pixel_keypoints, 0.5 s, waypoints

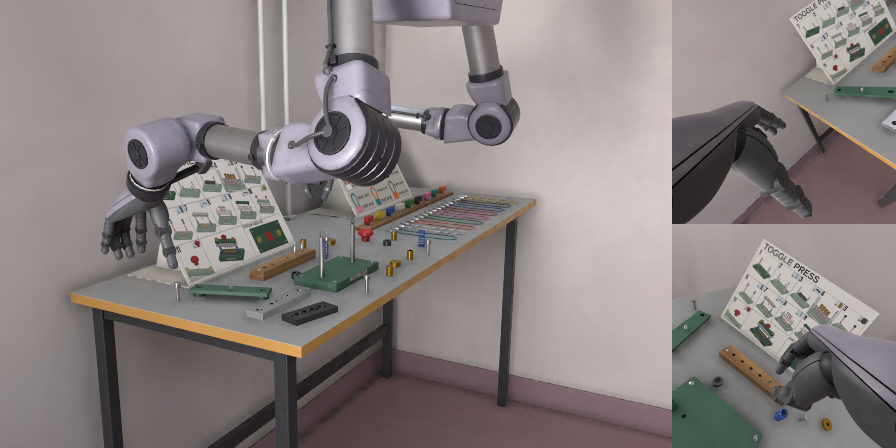R -44 -71 1696, -6 100 7, -94 -7 33, 7, tips 15 31 125, 22 63 125, 5 44 74, -11 40 66, -27 38 60. L -302 51 1175, 10 94 32, 70 16 -69, 96, tips 15 12 123, 26 -105 124, 5 -106 125, -16 -106 122, -40 -102 103. Base. Camera 496, 0 -97 -23

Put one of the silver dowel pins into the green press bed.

R462447536466520536453518537t500499499i500500500m500500501r500500501l500500501 L304441500 B500500500
